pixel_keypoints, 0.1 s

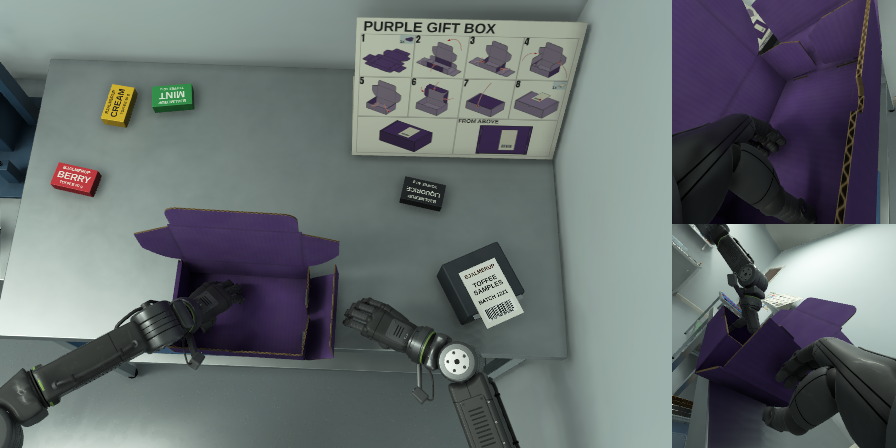R 39 186 1245, -55 0 84, -69 -56 -45, 30, tips 13 18 104, 18 61 106, 3 60 105, -10 61 102, -23 63 92. L -216 172 1316, 0 33 94, -71 67 -23, 70, tips 12 2 105, 17 -81 105, 3 -81 105, -11 -81 102, -23 -80 90. Base. Camera 2160, 1 -34 -94

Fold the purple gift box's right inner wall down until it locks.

R554659502520657499504639500t500500500i500500500m500500500r500500500l500500500 L377613508371658507403612507t500498500i500500500m502500502r500500500l500499500 B500500500
